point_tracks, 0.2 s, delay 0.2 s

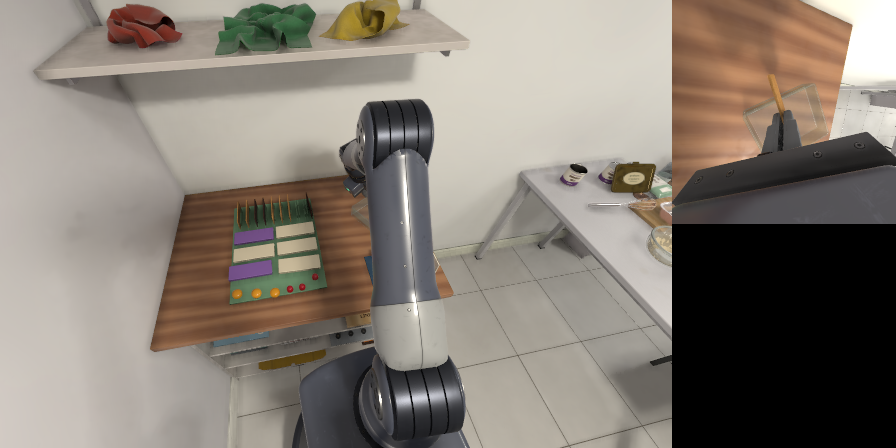R 101 -106 934, 23 34 91, 75 -66 6, 3. Base. Head -16 50. Camera 741, 0 -64 -77
0: (360.0, 173.3, 0.824)
1: (362.7, 193.7, 0.933)
2: (367.9, 189.2, 0.934)
base: (0.000, 0.000, 0.000)
head: (-0.271, 0.871)

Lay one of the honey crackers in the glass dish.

0: (388.9, 175.6, 0.832)
1: (388.8, 194.7, 0.941)
2: (394.2, 189.2, 0.943)
head: (-0.270, 0.871)
